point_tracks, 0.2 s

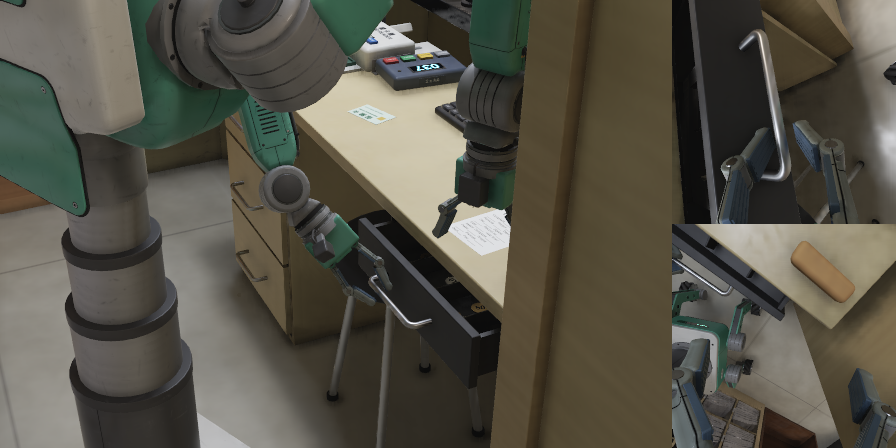R 192 37 1207, 1 86 50, 75 32 -57, 116. L 65 106 1467, 67 73 14, -74 67 0, 22. Base. Camera 854, -1 -86 -50
0: (489.7, 168.4, 1.147)
1: (440.1, 233.9, 1.246)
2: (528.8, 269.9, 1.168)
10: (324.9, 234.4, 1.451)
11: (366.1, 299.2, 1.467)
12: (386.0, 281.0, 1.467)
base: (0.000, 0.000, 0.000)

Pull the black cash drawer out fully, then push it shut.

0: (489.7, 168.5, 1.147)
1: (440.0, 233.9, 1.246)
2: (528.7, 270.0, 1.168)
10: (326.3, 235.4, 1.451)
11: (367.5, 300.2, 1.467)
12: (387.4, 282.0, 1.467)
